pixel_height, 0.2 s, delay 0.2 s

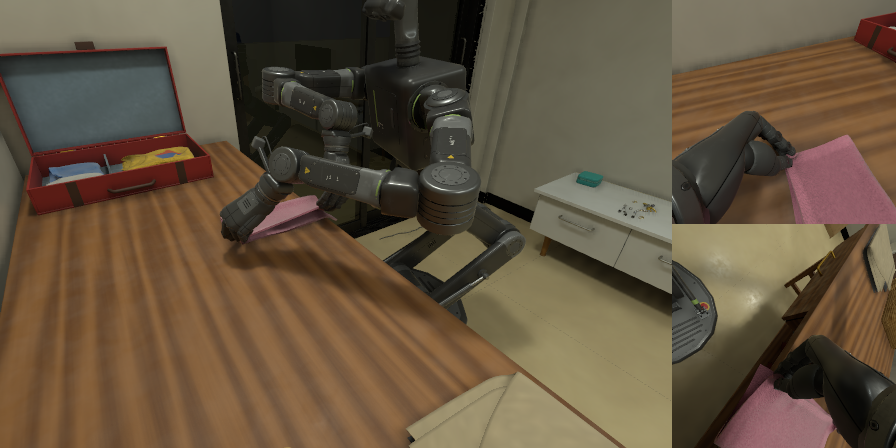R -15 434 843, -42 89 19, 47 39 -79, 0, tips 14 38 126, 22 53 126, 4 51 128, -13 48 122, -28 50 110. L -222 438 714, -22 87 43, 81 -9 59, 0, tips 11 -37 126, 24 -48 125, 7 -54 127, -10 -43 56, -22 -42 51. Base. Camera 471, 0 51 86, 100 0 0

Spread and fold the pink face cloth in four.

R331203040497500498546t501479498i500523499m500525498r500524500l499528500 L237232036500500500532t505514499i499476501m499484498r500503509l501503508
